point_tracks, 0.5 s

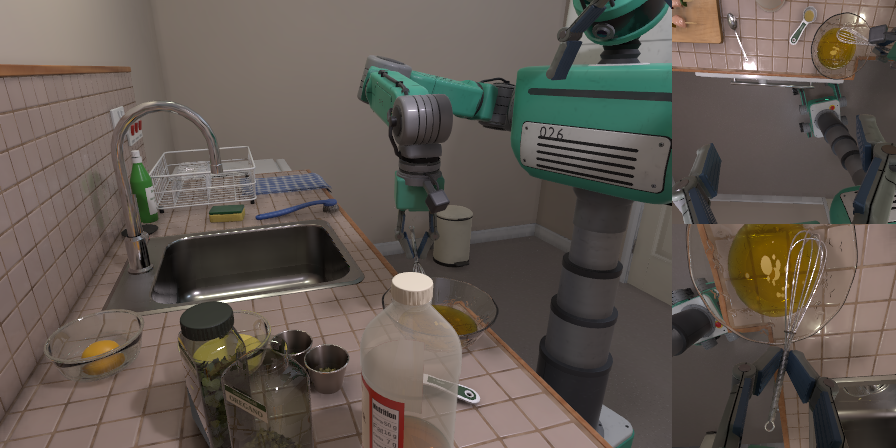R 134 45 724, 3 92 39, -100 1 7, 7. L 283 -144 432, 3 94 35, -49 -29 82, 116. Base. Camera 1327, -3 -94 -35
0: (417.6, 181.4, 0.677)
1: (422.9, 250.0, 0.723)
2: (406.4, 250.1, 0.725)
10: (643.6, -59.9, 0.391)
11: (556.1, 78.7, 0.488)
12: (697.9, 80.8, 0.376)
base: (0.000, 0.000, 0.000)

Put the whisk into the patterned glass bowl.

0: (437.1, 181.6, 0.667)
1: (438.3, 249.1, 0.719)
2: (426.2, 249.2, 0.720)
10: (643.5, -59.6, 0.391)
11: (556.0, 79.0, 0.488)
12: (697.7, 81.1, 0.376)
